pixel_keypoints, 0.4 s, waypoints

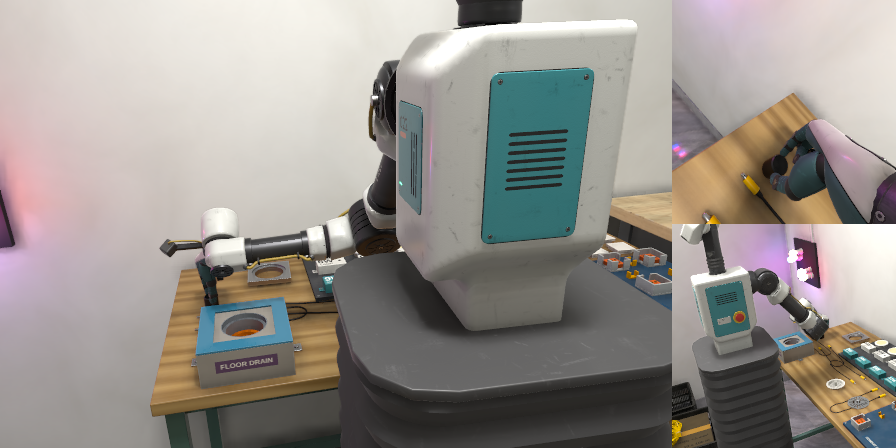R -290 162 1138, 2 93 36, -46 -31 83, 15, tips 15 26 125, 16 68 126, 7 44 72, -9 41 64, -21 39 58. Base. Camera 1384, -4 -94 -34

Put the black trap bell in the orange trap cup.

R369529498375603503374597493t500504499i500497499m500500498r499500499l499500498
